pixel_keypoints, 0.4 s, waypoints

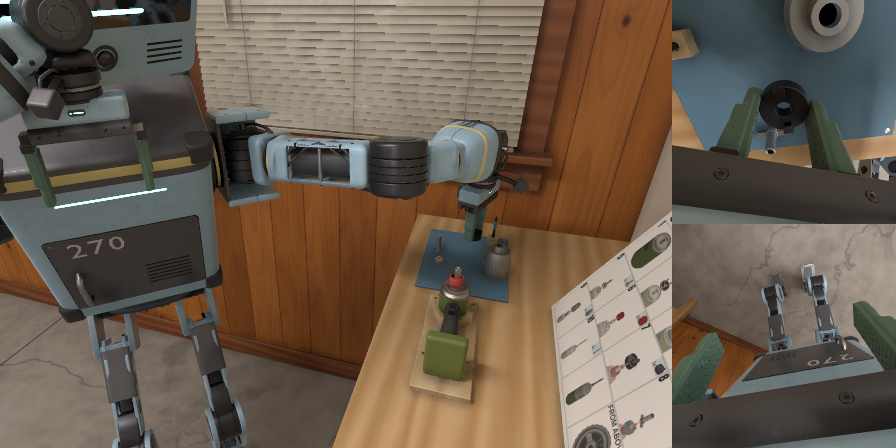R -314 -48 601, 1 88 48, -92 20 -35, 110. L 322 17 1054, 2 88 48, -64 38 -67, 38. Base. Camera 615, -1 -88 -48

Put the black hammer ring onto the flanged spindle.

R240311500317433500211459500 L638443389625526397636514394 B500500500
